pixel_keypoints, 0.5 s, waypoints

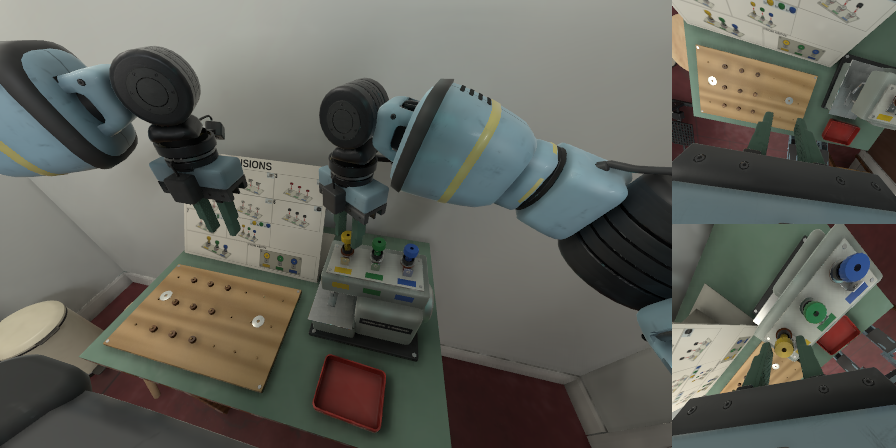R 23 20 415, -1 75 66, 62 52 -59, 33. L -195 3 387, 0 76 65, 98 15 -17, 31. Base. Head 13 41. Camera 506, 0 -75 -66

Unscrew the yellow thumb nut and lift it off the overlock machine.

R515428496515501506506528491 L359404499 B500500500 E499500
